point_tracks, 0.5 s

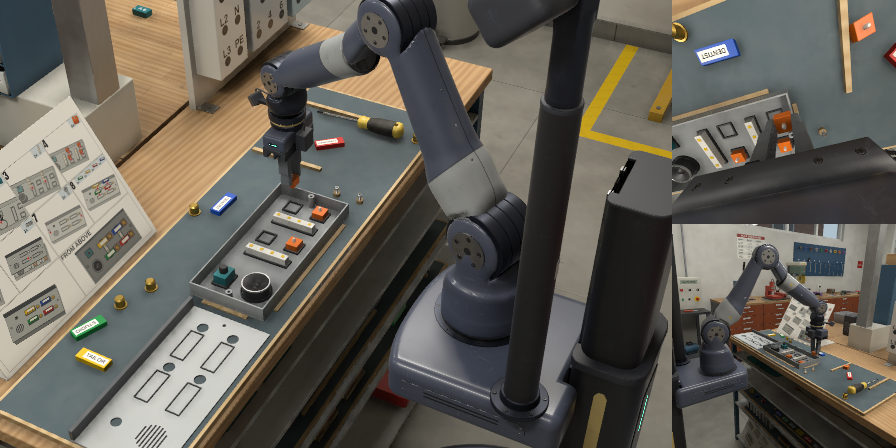R -86 -93 2005, 2 76 65, 45 -58 67, 23. Base. Camera 1293, -2 -77 -64
0: (286.7, 122.0, 1.927)
1: (284.2, 180.2, 1.990)
2: (295.1, 167.8, 2.019)
base: (0.000, 0.000, 0.000)

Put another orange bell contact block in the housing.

0: (288.2, 142.5, 1.931)
1: (288.6, 196.9, 2.001)
2: (293.8, 191.1, 2.014)
